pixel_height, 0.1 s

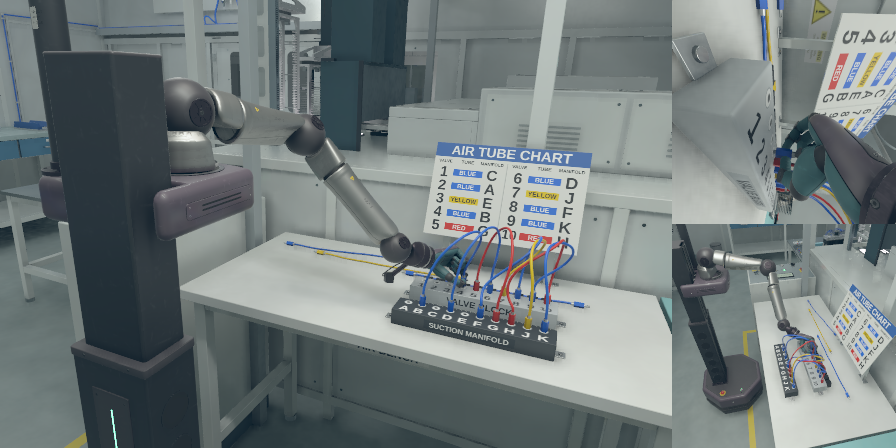R 355 500 1142, 78 56 -27, 41 -13 90, 0, tips 14 36 106, 18 57 108, 7 45 63, -10 43 56, -22 42 51. Base. Camera 554, 1 29 96, 100 -2 0

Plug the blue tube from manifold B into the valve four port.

R465286045501500499500t507523484i506477482m500500500r500499500l500500500 B500500500
